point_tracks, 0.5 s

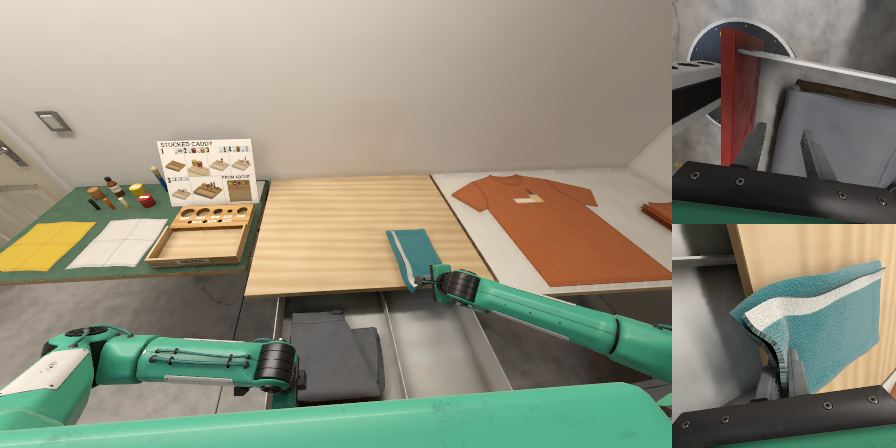R 325 198 791, -4 16 99, -6 -99 16, 9. L -111 443 591, 5 75 66, -6 -65 76, 42. Base. Camera 877, 0 -70 -71
0: (444.9, 282.5, 0.673)
1: (427.5, 283.3, 0.789)
2: (426.5, 274.8, 0.793)
10: (283.8, 377.3, 0.512)
11: (293.9, 377.2, 0.614)
12: (292.1, 406.1, 0.567)
base: (0.000, 0.000, 0.000)

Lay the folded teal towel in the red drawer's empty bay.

0: (456.1, 267.5, 0.610)
1: (436.6, 276.0, 0.721)
2: (434.9, 267.6, 0.729)
10: (283.8, 377.3, 0.512)
11: (294.0, 377.2, 0.614)
12: (292.1, 406.0, 0.567)
